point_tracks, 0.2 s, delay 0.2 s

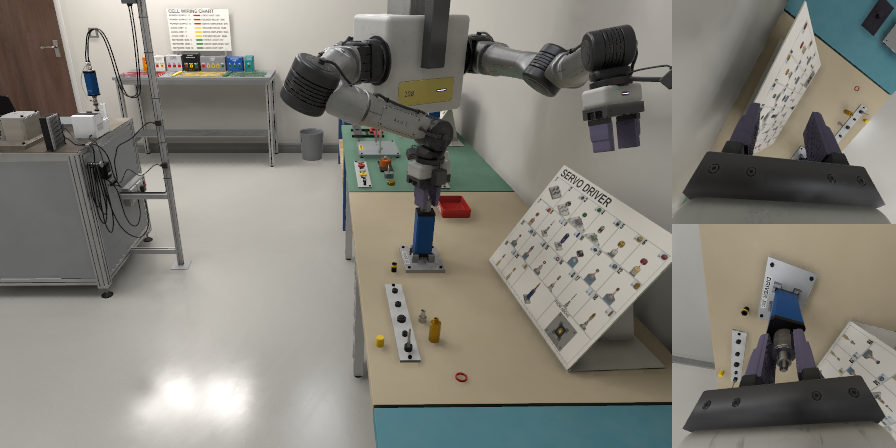R 226 -58 1213, -1 91 42, 88 -20 44, 25. L 522 -150 902, 15 98 10, -92 18 -35, 55. Base. Camera 633, 0 -91 -42
0: (429.6, 153.6, 1.162)
1: (418.2, 201.5, 1.203)
2: (432.5, 198.3, 1.223)
10: (609.2, 77.1, 0.890)
11: (600.5, 144.9, 0.889)
12: (629.3, 140.1, 0.916)
base: (0.000, 0.000, 0.000)

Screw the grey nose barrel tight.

0: (429.7, 153.9, 1.162)
1: (419.0, 199.1, 1.220)
2: (431.9, 201.4, 1.207)
10: (609.3, 77.2, 0.890)
11: (600.6, 145.0, 0.889)
12: (629.4, 140.2, 0.915)
